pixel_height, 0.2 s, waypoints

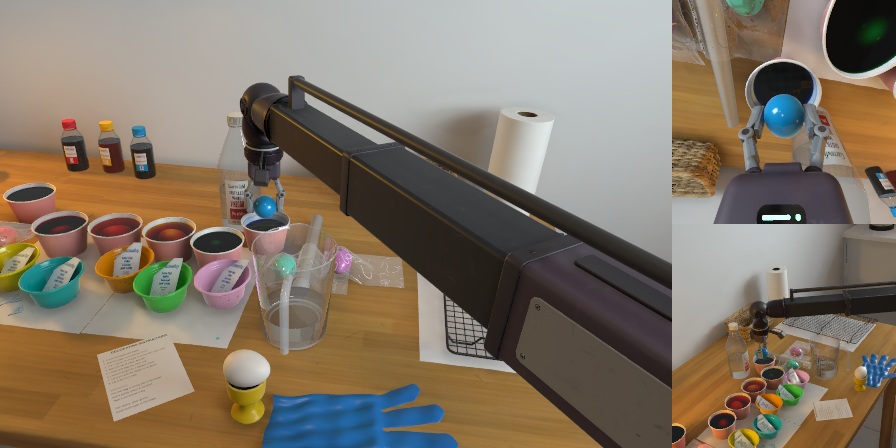R -115 434 839, -1 100 0, -99 -1 -13, 42. Camera 520, 2 49 87, 100 -5 0

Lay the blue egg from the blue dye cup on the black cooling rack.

R264197105500500500495
